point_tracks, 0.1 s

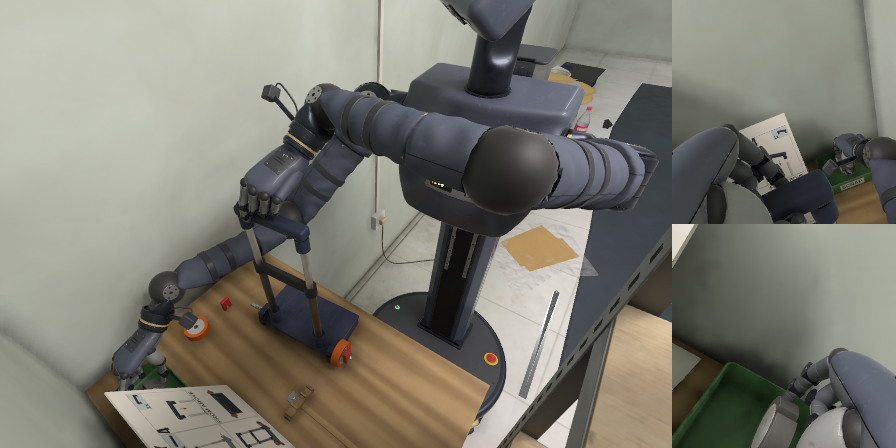R -403 354 764, 4 91 42, -61 35 -71, 34, tips 15 13 124, 15 80 125, 7 45 63, -10 43 56, -22 42 51. L -145 -21 645, -31 68 66, 55 -44 71, 9, tips 17 -32 122, 15 -66 125, 6 -45 63, -10 -43 56, -22 -42 51. Base. Camera 1545, -6 -73 -68
0: (129.9, 346.3, 0.714)
1: (157.8, 380.9, 0.783)
2: (132.8, 398.3, 0.745)
3: (0.015, 0.013, 0.124)
4: (0.015, 0.080, 0.125)
5: (0.007, 0.045, 0.063)
6: (-0.010, 0.043, 0.056)
7: (-0.022, 0.042, 0.051)
10: (266.6, 157.7, 0.565)
11: (259.7, 208.0, 0.655)
12: (248.4, 214.7, 0.635)
13: (0.017, -0.032, 0.122)
14: (0.015, -0.066, 0.125)
15: (0.006, -0.045, 0.063)
16: (-0.010, -0.043, 0.056)
17: (-0.022, -0.042, 0.051)
base: (0.000, 0.000, 0.000)

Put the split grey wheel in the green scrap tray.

0: (130.7, 348.5, 0.719)
1: (155.1, 385.0, 0.783)
2: (137.0, 397.6, 0.755)
3: (0.015, 0.018, 0.124)
4: (0.016, 0.075, 0.125)
5: (0.007, 0.044, 0.063)
7: (-0.021, 0.041, 0.052)
10: (266.1, 164.1, 0.572)
11: (258.7, 214.1, 0.659)
12: (250.9, 218.9, 0.645)
13: (0.020, -0.069, 0.104)
14: (0.024, -0.022, 0.101)
16: (-0.011, -0.043, 0.056)
17: (-0.021, -0.042, 0.051)
